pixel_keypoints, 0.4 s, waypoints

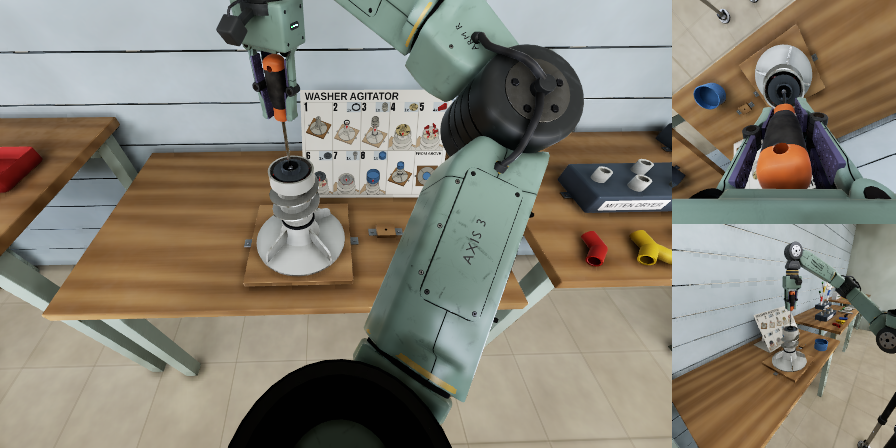R -92 -199 481, 0 66 75, -87 -38 32, 29. Base. Head 2 49. Camera 608, 0 -66 -75

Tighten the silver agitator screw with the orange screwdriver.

R432196499451320521439325476 B500499500 E504500
